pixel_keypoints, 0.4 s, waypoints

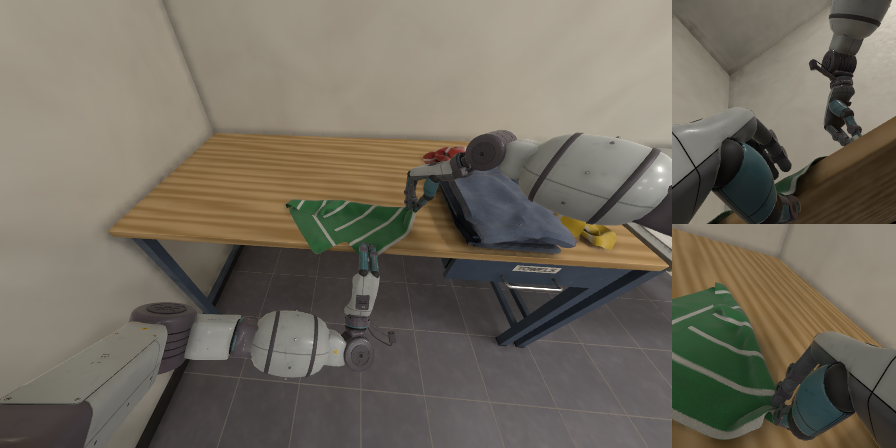R 245 -62 711, -11 75 65, -57 -58 58, 0, tips 21 47 153, 32 64 155, 5 59 153. L 92 93 666, 9 -67 73, 0 74 68, 33, tips 22 -30 153, 30 -84 154, 6 -83 154. Base. Head 5 45. Camera 1326, 0 -71 -71

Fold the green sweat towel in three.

R590418500579473496572466504t504531487i496480490m502492496 L530597493529549487531536498t499494500i500506500m500506500 B500500500
